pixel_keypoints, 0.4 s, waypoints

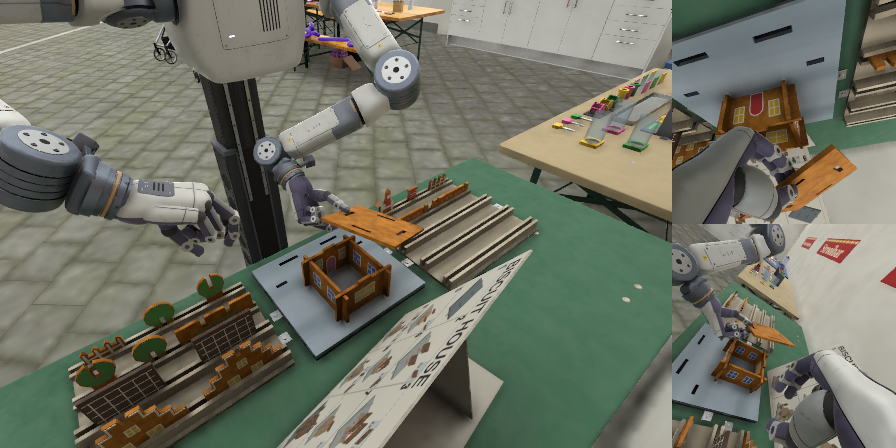R -187 27 528, 24 71 67, 90 -42 11, 31, tips 15 24 124, 23 70 126, 6 70 125, -10 40 67, -22 39 60. L 17 -20 746, 81 22 -54, 5 -95 -31, 1, tips 15 -36 124, 23 -53 125, 7 -52 125, -10 -43 56, -22 -42 51. Base. Camera 618, -4 -78 -63

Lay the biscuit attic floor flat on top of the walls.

R331431500359536499392513500t500499500i500500500m500500500r500500500l500500500 L459478554486497527488506527t501474489i498510496m498514492r500501500l501501501 B500500500
